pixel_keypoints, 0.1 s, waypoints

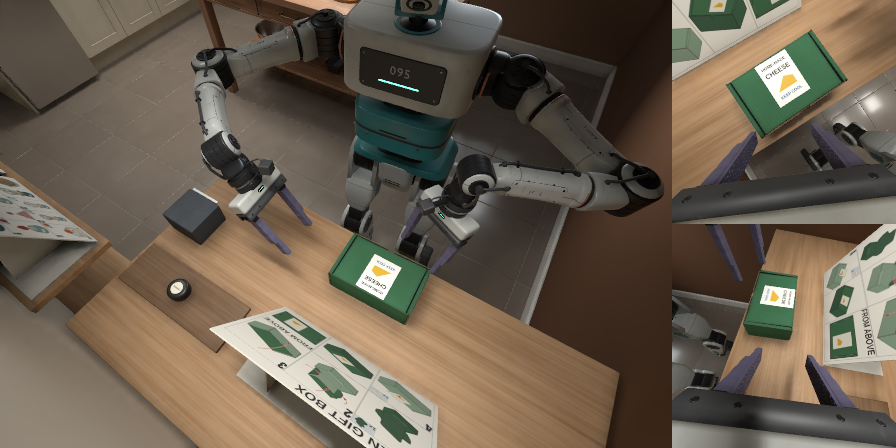R -97 27 816, 52 68 52, -51 73 -45, 80. L 208 65 828, -20 60 77, -55 -72 42, 99. Base. Camera 850, -3 -54 -84

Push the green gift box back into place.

R428462500470493500447539500 L580480582548510561586545577 B500500500
